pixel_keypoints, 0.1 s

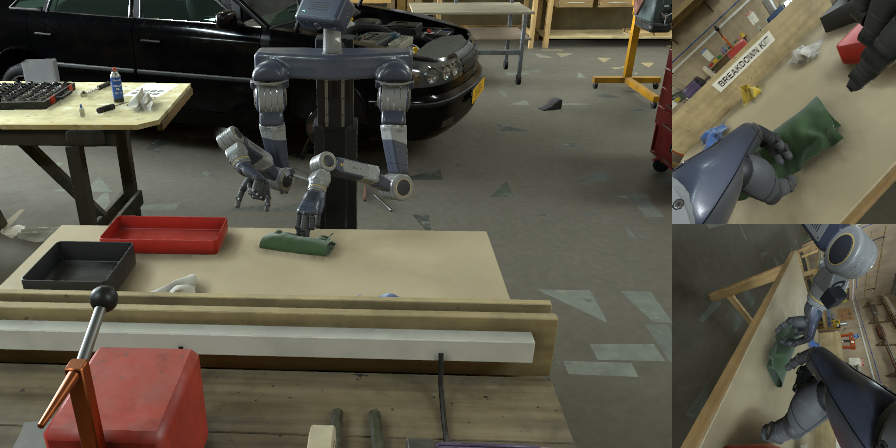R -265 -57 2094, -16 98 -14, 96 12 -27, 58, tips 15 -3 124, 15 96 125, 6 43 74, -10 40 66, -22 39 60. L -97 33 2062, -4 96 28, 29 -26 92, 20, tips 14 -29 124, 23 -65 126, 6 -65 125, -10 -40 65, -21 -39 59. Base. Camera 1744, -1 -90 -43

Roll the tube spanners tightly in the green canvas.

R423418500406470499426474501t500500500i500500500m500500500r500500500l500500500 L469459500470513498467517502t501499500i500503500m500502500r500500500l500500500 B500500500
